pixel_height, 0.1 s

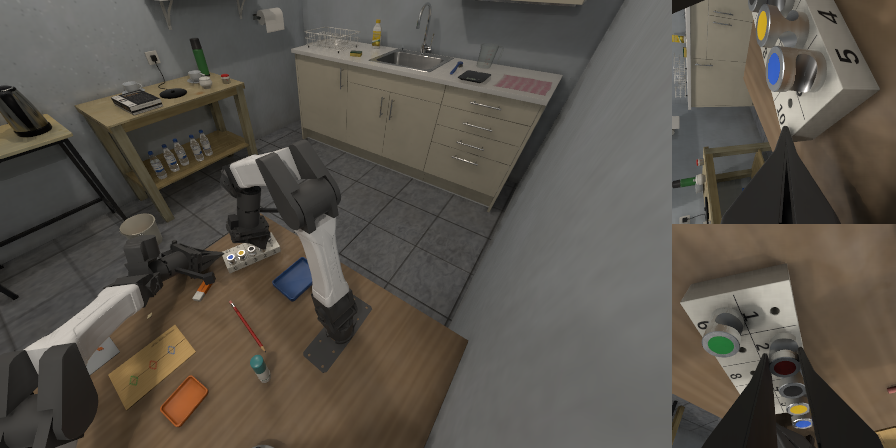R -217 597 527, -21 97 -13, 52 0 -85, 22. L -340 617 502, 42 40 81, -19 92 -36, 0. Camera 649, 0 70 71, 100 0 0

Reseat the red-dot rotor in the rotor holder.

R261241059500500500490 L219253031
